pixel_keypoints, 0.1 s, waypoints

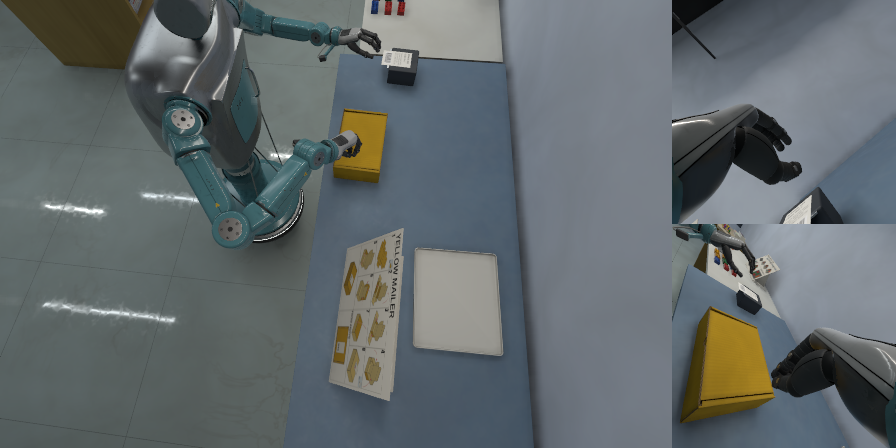R 46 -227 1099, 26 21 94, 71 -70 -4, 0, tips 14 40 124, 21 49 125, 4 51 125. L 139 -636 1277, 83 45 32, -42 15 89, 29, tips 15 -25 124, 21 -69 125, 4 -69 125. Base. Camera 1920, -3 -35 -93

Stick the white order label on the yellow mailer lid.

R504367500511396500516389500t501503499i500500499m500499500 L507210533532239528537229537t500500500i500500500m500500500 B500500500
